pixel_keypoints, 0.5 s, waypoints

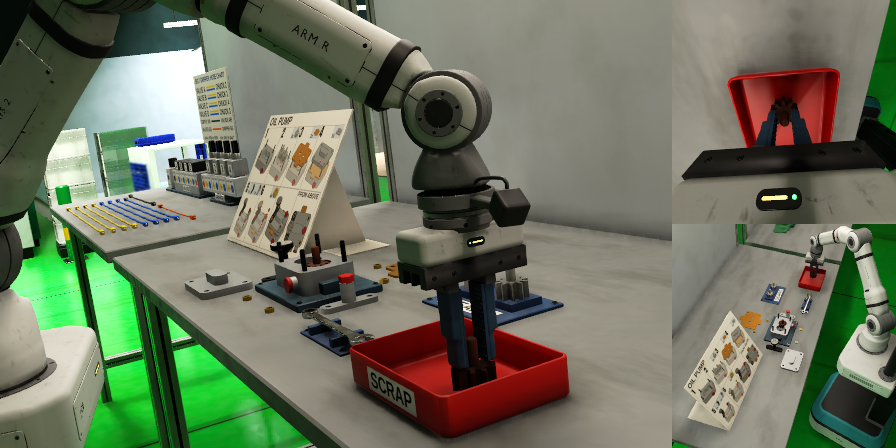R 126 118 723, 12 98 16, -89 18 -41, 20. Camera 301, -13 -98 -17

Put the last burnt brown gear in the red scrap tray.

R612431517642609517608624518
